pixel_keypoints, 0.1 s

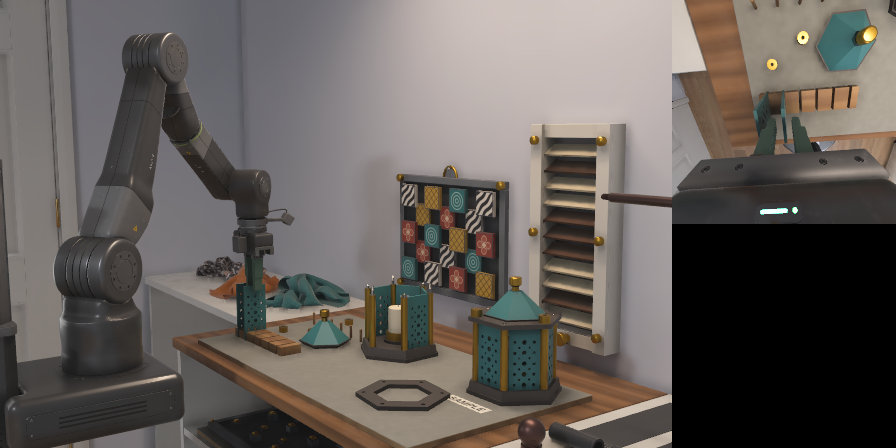R -186 137 1888, 1 99 12, 55 10 -83, 22. Base. Camera 1325, -1 -99 -12

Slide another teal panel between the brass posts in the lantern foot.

R417518501 B500500500
